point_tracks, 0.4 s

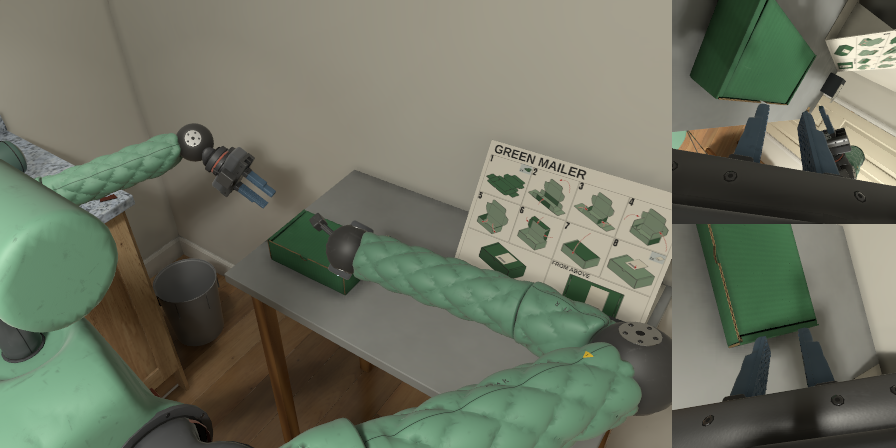R 34 57 1320, 4 6 100, 46 -89 3, 30. L -164 -63 1440, 79 61 5, 51 -61 -60, 31. Base. Camera 1007, -7 -78 -63
0: (349.9, 248.9, 1.201)
1: (345.5, 260.0, 1.320)
2: (356.2, 239.3, 1.321)
10: (223.9, 164.7, 1.434)
11: (269.7, 189.2, 1.424)
12: (260.1, 203.0, 1.455)
base: (0.000, 0.000, 0.000)

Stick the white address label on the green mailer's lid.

0: (393.0, 280.5, 1.141)
1: (390.7, 281.9, 1.263)
2: (400.1, 259.6, 1.257)
10: (260.0, 150.6, 1.408)
11: (293.9, 192.2, 1.425)
12: (278.8, 197.6, 1.457)
